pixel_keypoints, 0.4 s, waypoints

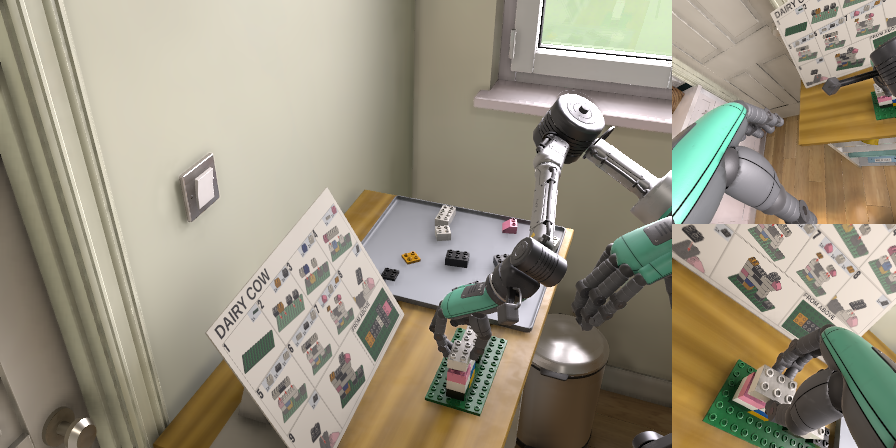R 204 207 1165, 5 84 54, -91 -19 38, 27, tips 15 24 124, 24 65 126, 7 66 125, -10 43 55, -22 42 51. L 355 99 854, 5 84 54, 100 -5 -1, 96, tips 15 12 123, 21 -106 124, 4 -106 125, -13 -107 122, -28 -104 102. Base. Camera 909, -5 -84 -54

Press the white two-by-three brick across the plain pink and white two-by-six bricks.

R627602503632692504613684500t501513497i499492498m499495498r500500500l501499500 L809497500 B500500500
